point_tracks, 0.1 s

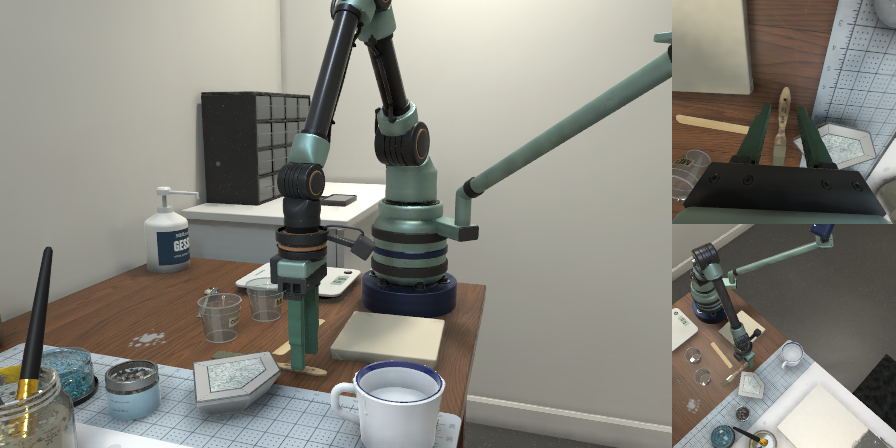R -42 174 735, 1 98 21, -31 20 -93, 38. Camera 350, 0 -98 -21
0: (302.2, 266.4, 0.709)
1: (311.5, 342.5, 0.762)
2: (295.8, 360.7, 0.708)

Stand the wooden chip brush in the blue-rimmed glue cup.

0: (302.2, 277.4, 0.712)
1: (311.5, 352.5, 0.765)
2: (295.6, 371.4, 0.711)
